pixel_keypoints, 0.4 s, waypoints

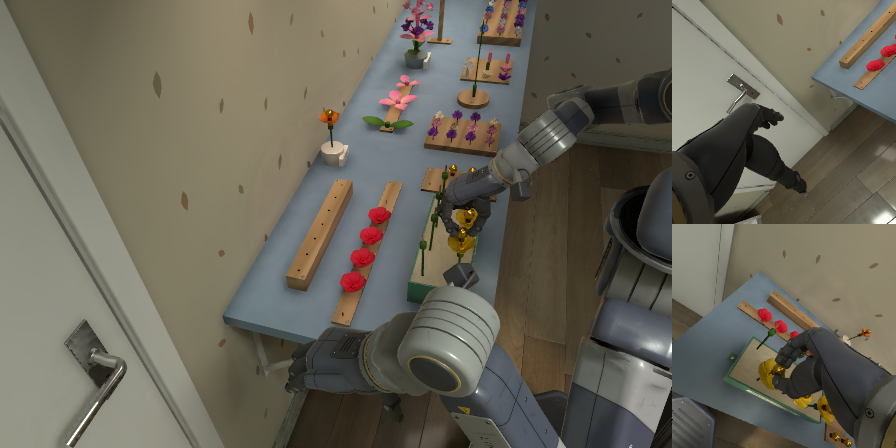R 243 10 988, 8 75 65, -95 -15 29, 17, tips 15 30 125, 24 62 126, 6 62 125, -10 41 64, -21 39 57. L 19 198 619, 7 73 68, 84 33 -43, 96, tips 15 12 123, 21 -106 124, 4 -106 125, -13 -107 122, -28 -104 102. Base. Camera 872, -6 -73 -69

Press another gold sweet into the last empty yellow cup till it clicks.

R630437508633514508616511506t500503499i500499499m500499500r500500500l500500500 L509657500
